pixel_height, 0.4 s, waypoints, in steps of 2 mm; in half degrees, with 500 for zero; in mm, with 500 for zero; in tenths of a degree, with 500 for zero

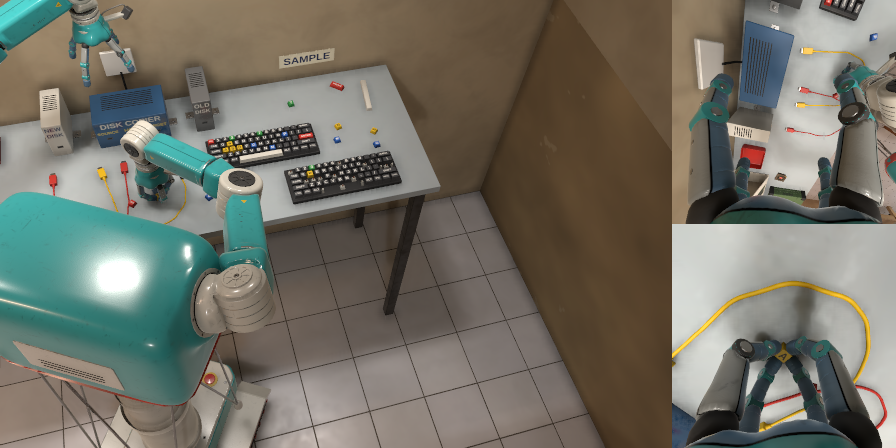R -395 1363 982, 0 100 0, -80 1 -59, 12, tips 0 -13 122, 13 0 122, 0 12 122, -12 0 122. L -499 1072 1153, 0 100 0, 97 0 -26, 126, tips 0 73 123, 73 0 123, 0 -73 123, -73 0 123. Base. Camera 2194, 4 83 55, 100 -5 0

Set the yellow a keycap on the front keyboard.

R159187431500500500488t500503499i496500498m500495498r504500498 L100060561500500501500
